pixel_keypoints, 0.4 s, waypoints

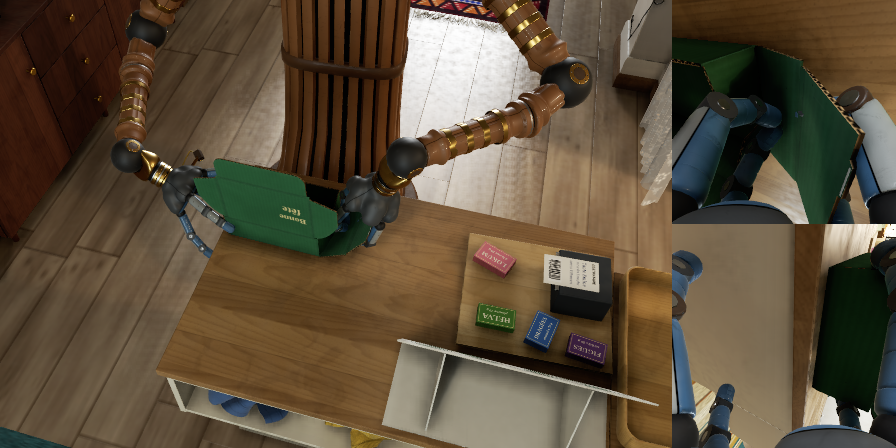R -258 -20 1667, 84 50 21, 11 23 -97, 195, tips 0 -110 179, 116 -5 176, -2 114 177, -110 0 179. L 30 8 1562, -39 50 77, 83 -17 53, 13, tips 0 20 173, 14 -3 170, 3 -13 170, -20 1 172. Base. Camera 2119, 1 -62 -78

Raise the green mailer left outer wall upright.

R354448499396474499396502505t500500501i444540505m537448505r499500500 L517450497512499494505503500t500488493i486504491m497516490r516499491 B500500500
